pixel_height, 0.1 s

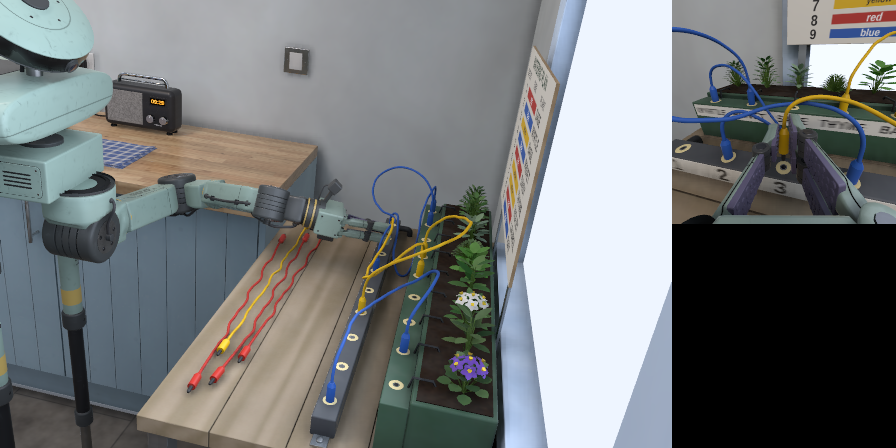R 154 540 1227, 99 16 0, -1 0 -100, 11. Base. Camera 628, 4 40 92, 100 -10 0

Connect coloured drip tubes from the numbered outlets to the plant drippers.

R382233082500500500489
